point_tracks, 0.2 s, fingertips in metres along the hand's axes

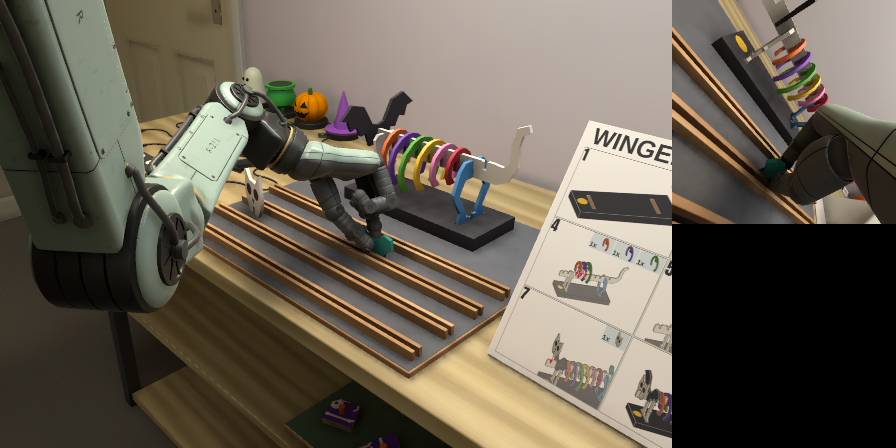R 51 17 913, 42 89 16, 80 -44 41, 0, tips 19 44 149, 22 62 150, 8 52 87, -13 49 77. Base. Camera 464, -1 -90 -44
0: (335.7, 158.0, 0.895)
1: (365.5, 237.9, 0.909)
2: (376.3, 231.5, 0.918)
3 thumb: (0.019, 0.044, 0.149)
4 index: (0.022, 0.062, 0.150)
5 middle: (0.008, 0.052, 0.087)
6 ring: (-0.013, 0.049, 0.077)
base: (0.000, 0.000, 0.000)

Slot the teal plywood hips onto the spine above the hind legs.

0: (335.6, 153.3, 0.892)
1: (365.5, 233.5, 0.906)
2: (376.4, 227.2, 0.915)
3 thumb: (0.024, 0.079, 0.133)
4 index: (0.029, 0.032, 0.133)
5 middle: (0.008, 0.052, 0.083)
6 ring: (-0.013, 0.049, 0.074)
base: (0.000, 0.000, -0.001)
